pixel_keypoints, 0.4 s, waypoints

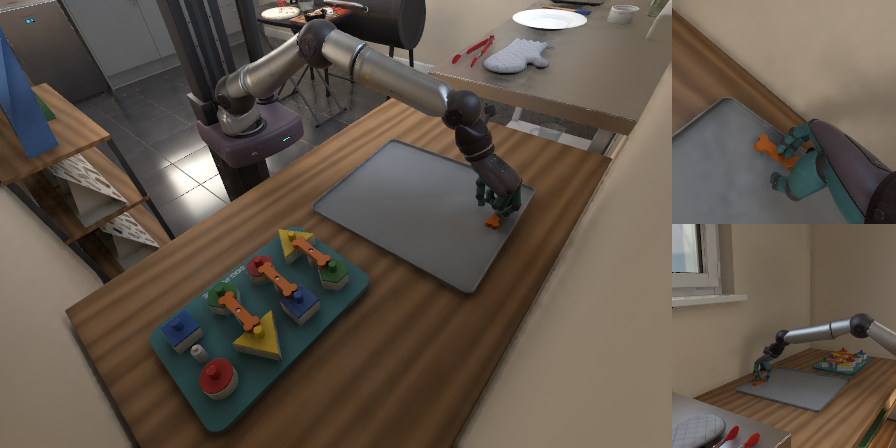R 358 -43 746, 7 69 72, 77 43 -48, 29, tips 15 25 124, 23 69 125, 6 68 125, -10 40 66, -22 39 59. Base. Camera 564, -7 -69 -72

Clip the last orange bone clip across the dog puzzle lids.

R681401478650460483675475478t500500500i500500500m500500500r500501499l500500499 B500500500
